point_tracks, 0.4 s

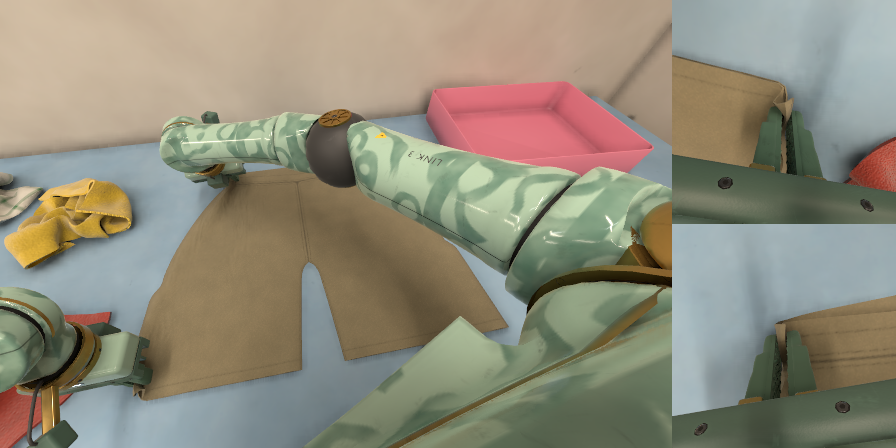R -255 -114 680, -2 9 100, 98 -20 4, 8. L -296 229 418, 6 60 80, -98 19 -7, 7. Base. Head -35 52. Camera 485, 0 -61 -79
0: (209.2, 160.7, 0.561)
1: (224.7, 177.2, 0.680)
2: (236.1, 175.0, 0.681)
10: (72.3, 359.3, 0.322)
11: (128.1, 378.2, 0.417)
12: (146.5, 374.2, 0.419)
base: (0.000, 0.000, 0.000)
head: (-0.609, 0.909)

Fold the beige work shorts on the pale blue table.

0: (210.1, 159.1, 0.560)
1: (226.2, 175.9, 0.679)
2: (236.1, 174.0, 0.680)
10: (71.5, 356.4, 0.318)
11: (127.3, 377.1, 0.412)
12: (146.7, 373.1, 0.414)
